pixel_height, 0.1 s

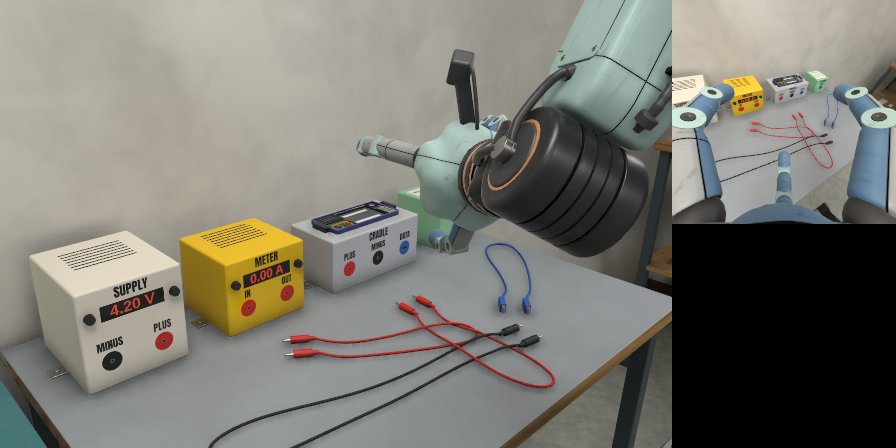R 95 179 611, -18 25 95, 92 38 7, 121, tips 0 -69 147, 59 34 147, -59 34 147. Base. Camera 514, 0 36 93, 100 0 0

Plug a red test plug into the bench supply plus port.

R417186316485510528484t500504500i491494500m509494500 B500500500
